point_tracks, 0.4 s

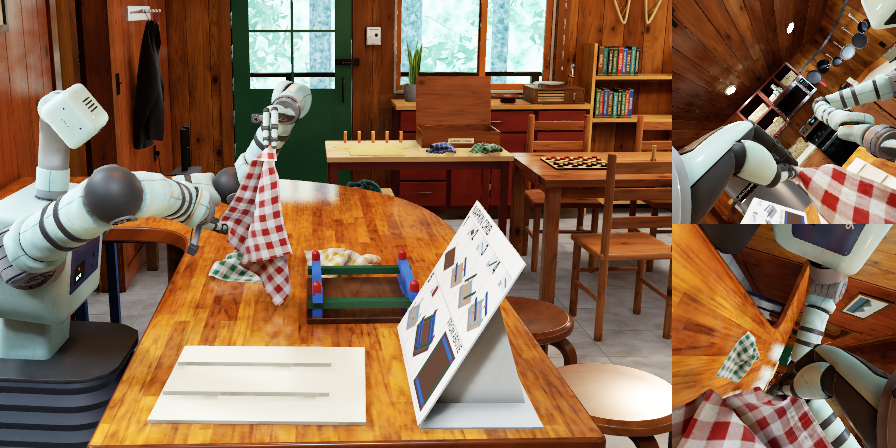R -236 11 1813, 64 33 69, -66 -22 72, 0, tips 11 44 103, 18 36 103, 4 44 107. L -137 -164 1749, -9 90 -44, 11 44 89, 0, tips 9 -35 104, 17 -40 104, 1 -42 105. Base. Camera 1626, 0 -97 -24
0: (179.9, 208.9, 1.730)
1: (226.1, 229.1, 1.805)
2: (220.7, 227.0, 1.820)
3: (0.011, 0.044, 0.103)
4: (0.018, 0.036, 0.103)
5: (0.004, 0.044, 0.107)
10: (275.0, 94.2, 1.802)
11: (269.0, 145.5, 1.758)
12: (267.3, 140.3, 1.741)
13: (0.009, -0.035, 0.104)
14: (0.017, -0.040, 0.104)
15: (0.001, -0.042, 0.105)
base: (0.000, 0.000, 0.000)

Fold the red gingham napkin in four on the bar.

0: (171.0, 195.2, 1.723)
1: (216.6, 223.8, 1.789)
2: (212.1, 221.7, 1.804)
3: (0.016, 0.069, 0.089)
4: (0.015, 0.021, 0.095)
5: (0.004, 0.030, 0.099)
10: (275.5, 97.4, 1.786)
11: (270.6, 150.0, 1.746)
12: (269.0, 145.2, 1.728)
13: (0.016, -0.061, 0.090)
14: (0.016, -0.024, 0.096)
15: (0.004, -0.033, 0.100)
